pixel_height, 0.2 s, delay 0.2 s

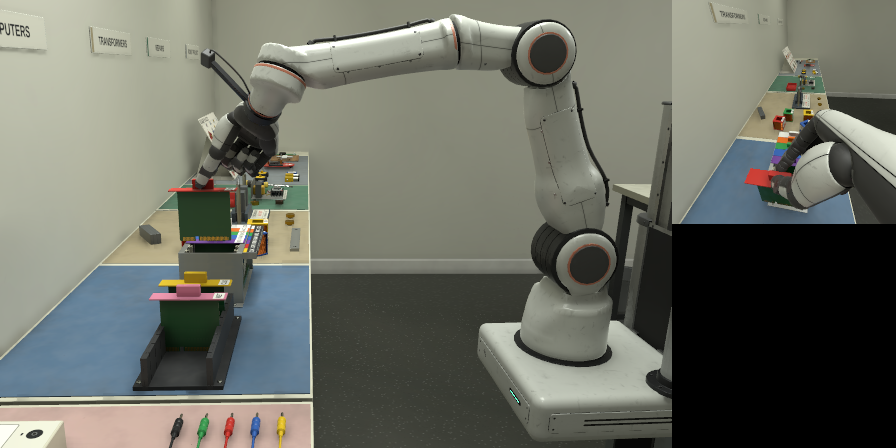R -246 207 1107, -59 81 4, 7 0 100, 0, tips 21 53 176, 23 79 178, 10 63 90, -14 60 80, -31 59 73. Camera 492, 0 26 97, 100 -2 0

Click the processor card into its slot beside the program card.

R211172277500500501500t501514496i502487495m500500500r500501499l501500500
